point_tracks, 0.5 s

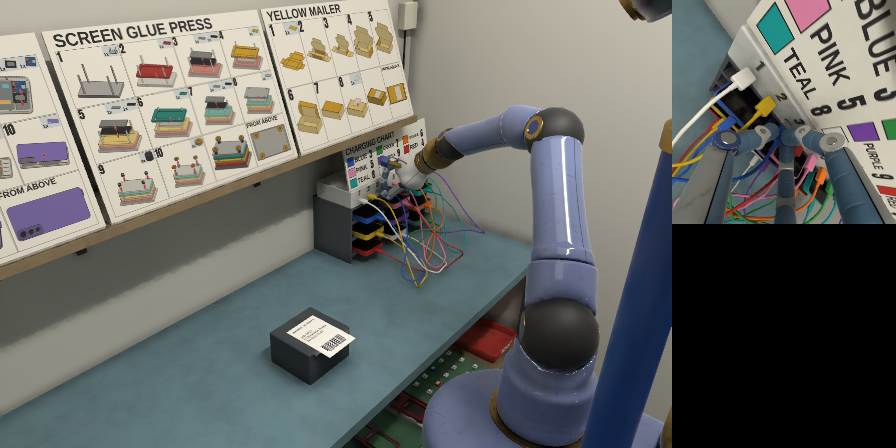R 130 -91 1449, -53 36 77, 39 -70 60, 7, tips 0 -15 146, 5 3 141, -10 10 146. Base. Camera 759, 0 -89 -45
0: (414.3, 168.4, 1.357)
1: (383.0, 191.8, 1.441)
2: (386.5, 184.9, 1.457)
3: (0.000, -0.015, 0.146)
4: (0.005, 0.003, 0.141)
5: (-0.010, 0.010, 0.146)
base: (0.000, 0.000, 0.000)

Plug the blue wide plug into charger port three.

0: (414.8, 168.8, 1.356)
1: (383.9, 191.3, 1.441)
2: (386.5, 186.2, 1.454)
3: (0.000, -0.012, 0.145)
4: (0.011, 0.007, 0.144)
5: (-0.009, 0.004, 0.144)
